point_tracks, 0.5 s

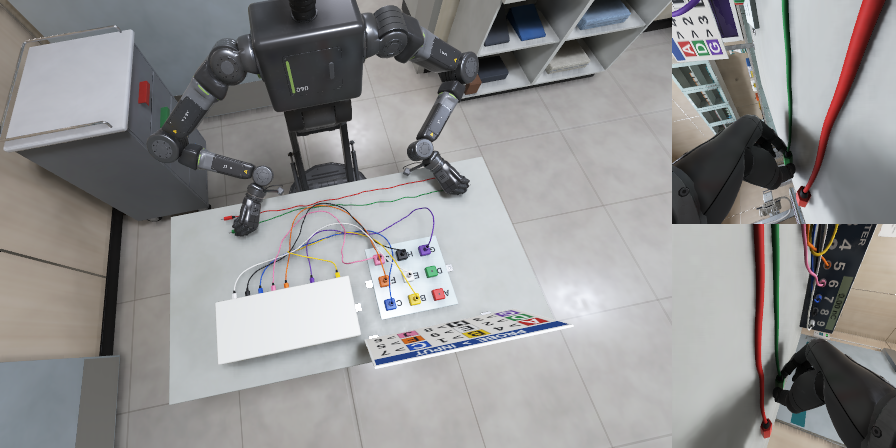R -353 21 1075, -77 47 44, 32 87 -37, 5, tips 14 32 125, 15 61 126, 6 44 74, -10 40 66, -21 39 59. L 462 -139 1097, 85 5 52, -17 -91 37, 6, tips 14 -32 124, 15 -62 127, 6 -44 74, -10 -40 66, -21 -39 60. Base. Camera 1003, -5 -36 -93
0: (258.3, 212.7, 1.022)
1: (235.6, 225.7, 1.079)
2: (237.0, 231.9, 1.070)
3: (0.014, 0.032, 0.125)
4: (0.015, 0.061, 0.126)
5: (0.006, 0.044, 0.074)
6: (-0.010, 0.040, 0.066)
7: (-0.021, 0.039, 0.059)
10: (439.5, 180.7, 1.035)
11: (460.4, 181.8, 1.102)
12: (462.7, 187.9, 1.092)
13: (0.014, -0.032, 0.124)
14: (0.015, -0.062, 0.127)
15: (0.006, -0.044, 0.074)
16: (-0.010, -0.040, 0.066)
17: (-0.021, -0.039, 0.060)
base: (0.000, 0.000, 0.000)

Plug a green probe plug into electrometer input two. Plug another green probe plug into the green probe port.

0: (258.6, 213.1, 1.026)
1: (236.1, 226.6, 1.083)
2: (237.3, 231.5, 1.076)
3: (0.016, 0.047, 0.120)
4: (0.018, 0.044, 0.121)
5: (0.006, 0.044, 0.072)
6: (-0.010, 0.040, 0.064)
7: (-0.021, 0.039, 0.056)
10: (439.1, 181.1, 1.040)
11: (460.0, 182.8, 1.106)
12: (461.8, 187.5, 1.099)
13: (0.016, -0.045, 0.120)
14: (0.018, -0.044, 0.121)
15: (0.006, -0.044, 0.071)
16: (-0.010, -0.040, 0.063)
17: (-0.020, -0.039, 0.057)
